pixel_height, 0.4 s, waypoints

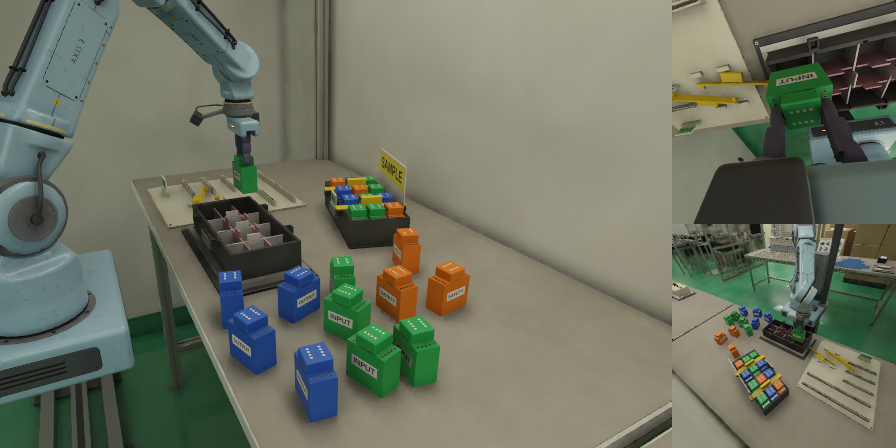R -215 260 1064, 0 100 0, 48 0 -88, 35. Base. Camera 441, 0 38 93, 100 -1 0

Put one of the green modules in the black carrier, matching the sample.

R240171138500500500492 B500500500
